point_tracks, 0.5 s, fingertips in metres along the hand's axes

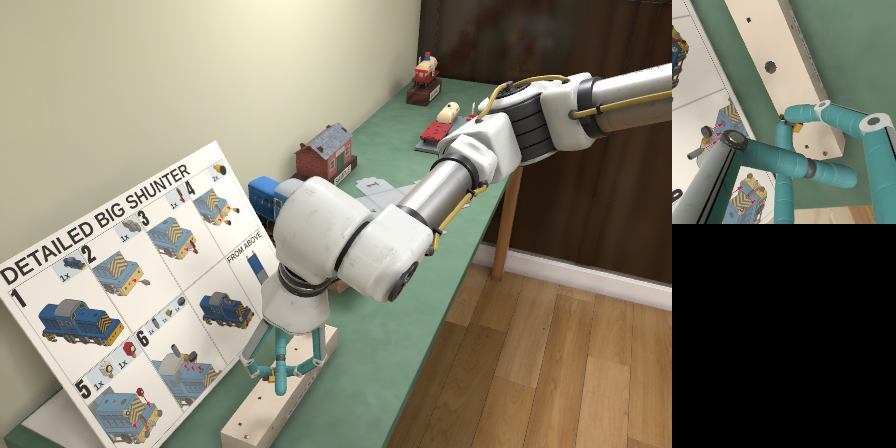R -84 193 804, -24 66 71, 12 75 -65, 33, tips 0 53 154, 6 3 199, -7 4 199. Base. Camera 676, 1 -86 -51
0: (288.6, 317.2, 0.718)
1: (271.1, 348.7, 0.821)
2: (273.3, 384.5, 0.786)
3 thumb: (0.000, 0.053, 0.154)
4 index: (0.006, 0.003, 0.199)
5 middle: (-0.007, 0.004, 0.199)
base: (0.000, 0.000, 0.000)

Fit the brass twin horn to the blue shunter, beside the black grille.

0: (318.3, 333.2, 0.725)
1: (273.5, 345.5, 0.822)
2: (279.9, 372.6, 0.809)
3 thumb: (0.000, 0.053, 0.155)
4 index: (-0.003, 0.003, 0.196)
5 middle: (0.002, 0.004, 0.196)
